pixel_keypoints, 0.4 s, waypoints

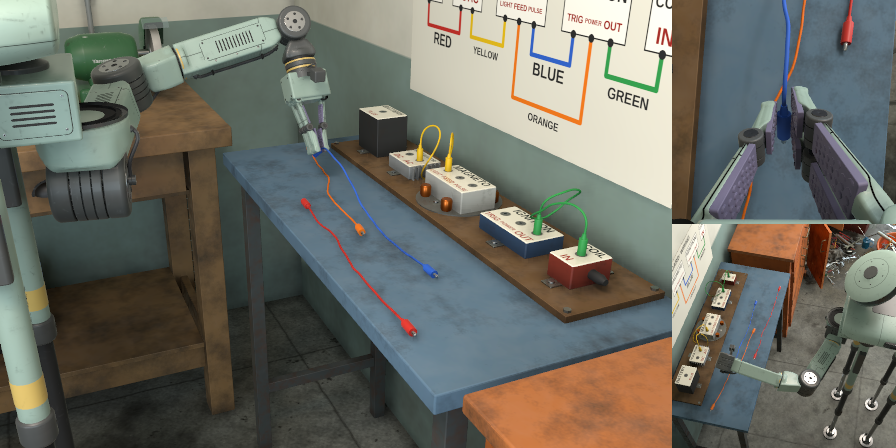R -36 -162 1496, 22 98 1, -89 20 -40, 12. Base. Camera 542, -1 -91 -41

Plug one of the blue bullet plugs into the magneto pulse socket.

R465294515492360482483363485 B500500500
